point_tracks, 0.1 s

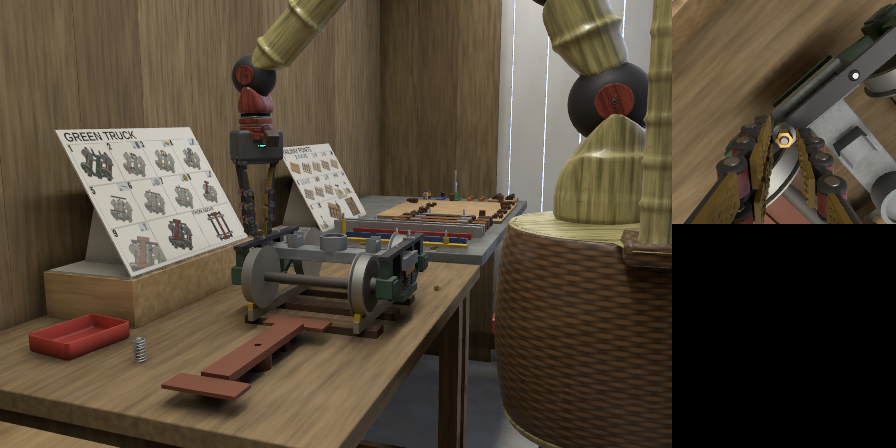R -148 0 1223, 1 99 16, 88 -8 48, 21. Base. Camera 364, -1 -99 -16
0: (256.0, 160.4, 1.205)
1: (248.0, 223.9, 1.213)
2: (267.8, 222.1, 1.233)
base: (0.000, 0.000, 0.000)

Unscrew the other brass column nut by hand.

0: (255.9, 160.4, 1.205)
1: (247.3, 223.0, 1.224)
2: (268.4, 222.9, 1.223)
